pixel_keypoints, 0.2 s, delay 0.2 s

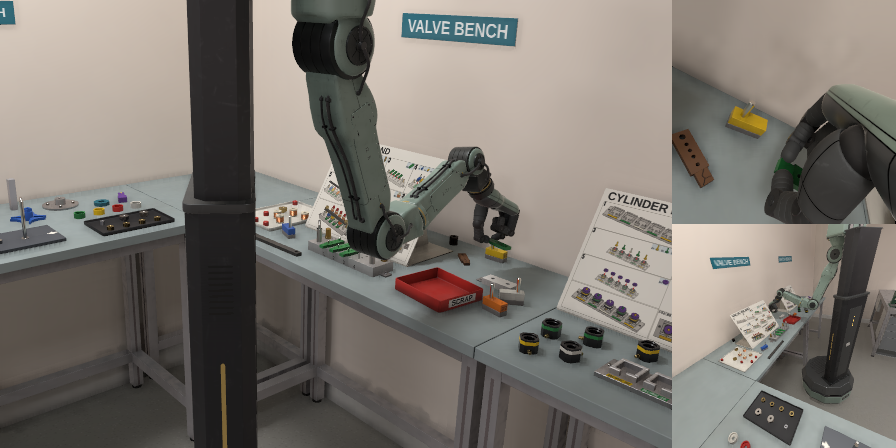R 399 50 1778, -3 95 31, 87 -13 47, 3, tips 23 39 128, 24 70 130, 8 54 76, -13 52 68. Base. Camera 666, 3 -95 -31

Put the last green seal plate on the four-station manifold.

R659451497652519498656518496t501506498i501493497m500499501r500500500 B500500500
